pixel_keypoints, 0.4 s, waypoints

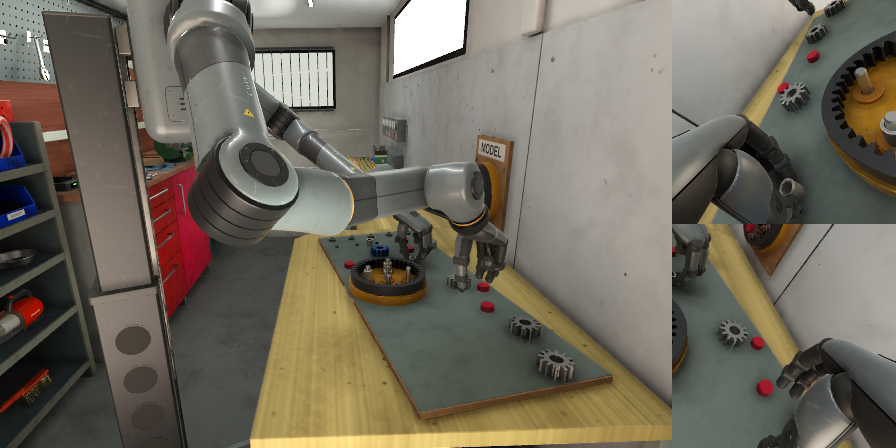R 261 103 747, 2 96 29, 78 -19 59, 53, tips 17 12 124, 27 82 125, 6 82 125, -13 40 66. L 204 86 1042, 2 96 29, -86 -13 50, 12, tips 17 -30 123, 25 -60 124, 6 -55 124, -13 -41 66. Base. Camera 1278, -2 -96 -29

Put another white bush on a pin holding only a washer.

R642488500624589498647572503t500500500i500500500r500500499 L578474494572540491580541497t502481494i499510497m500508496r500500495 B500500501
